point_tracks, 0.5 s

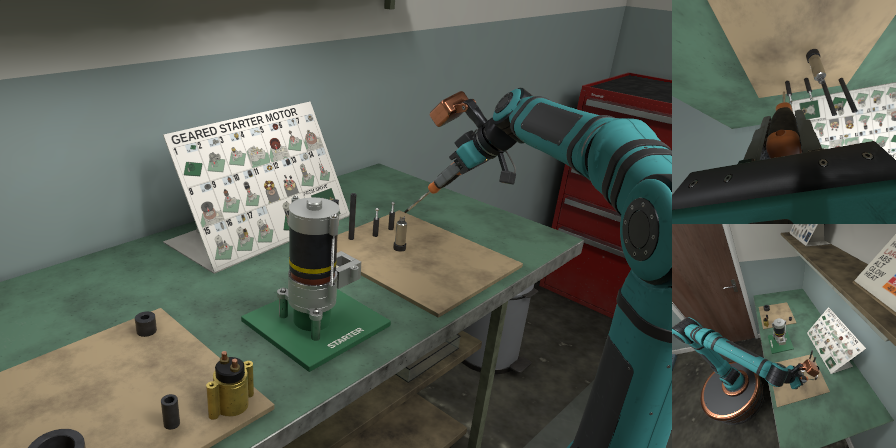R 241 -101 1327, -51 48 71, -65 32 -69, 31. Base. Camera 654, 4 -90 -44
0: (483.0, 145.5, 1.242)
1: (451.3, 173.7, 1.345)
2: (439.0, 180.1, 1.310)
base: (0.000, 0.000, 0.000)

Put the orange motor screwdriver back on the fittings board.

0: (492.6, 166.1, 1.282)
1: (460.6, 188.7, 1.387)
2: (449.5, 193.3, 1.361)
